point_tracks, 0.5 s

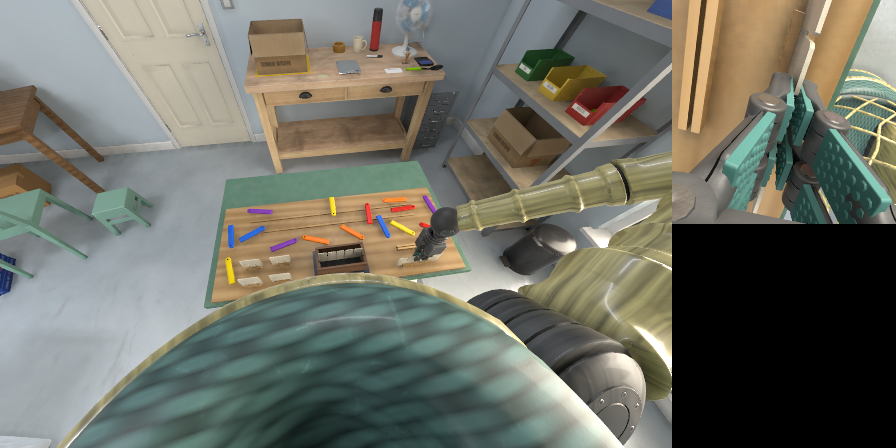R 320 121 844, 0 55 83, 14 83 -54, 2. Base. Head -15 57. Camera 848, 0 -55 -83
0: (431.5, 239.6, 0.744)
1: (418.9, 252.5, 0.850)
2: (420.9, 257.8, 0.838)
base: (0.000, 0.000, 0.000)
head: (-0.264, 0.987)

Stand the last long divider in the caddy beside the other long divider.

0: (432.9, 237.3, 0.732)
1: (420.1, 250.9, 0.838)
2: (422.0, 255.8, 0.827)
